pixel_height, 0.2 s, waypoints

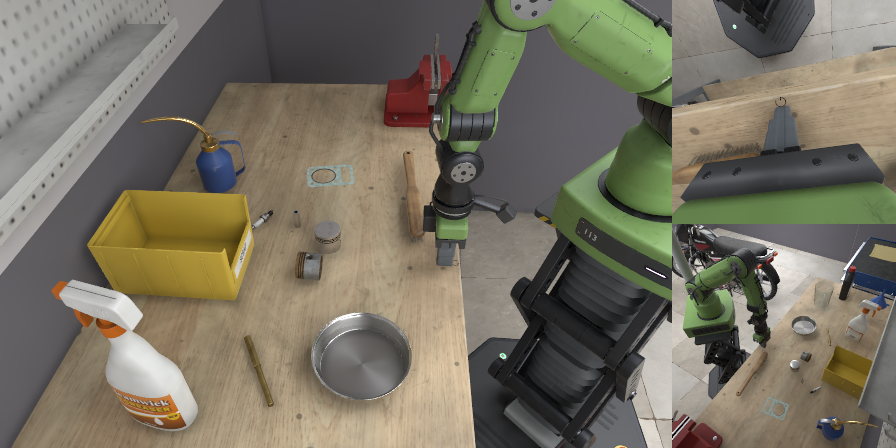R 169 675 633, 0 100 1, -13 1 -99, 0. Camera 687, -3 68 74, 100 5 0

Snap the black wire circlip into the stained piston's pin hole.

R445257012
